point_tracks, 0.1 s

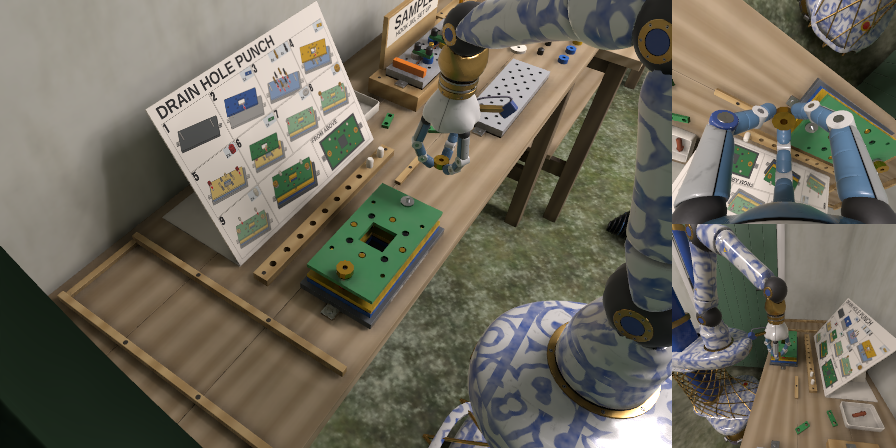R 185 -111 994, -1 66 75, -54 63 -56, 21, tips 0 -19 146, 16 9 146, -16 9 146. Base. Camera 768, 2 -67 -75
0: (452.4, 103.5, 0.904)
1: (445.7, 153.1, 1.006)
2: (435.7, 166.3, 0.983)
3: (0.000, -0.019, 0.146)
4: (0.016, 0.009, 0.146)
5: (-0.016, 0.009, 0.146)
base: (0.000, 0.000, 0.000)

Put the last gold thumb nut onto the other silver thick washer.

0: (432.7, 114.8, 0.886)
1: (423.3, 166.2, 0.984)
2: (420.9, 176.1, 0.967)
3: (0.000, -0.005, 0.139)
4: (-0.003, -0.001, 0.135)
5: (0.003, -0.003, 0.135)
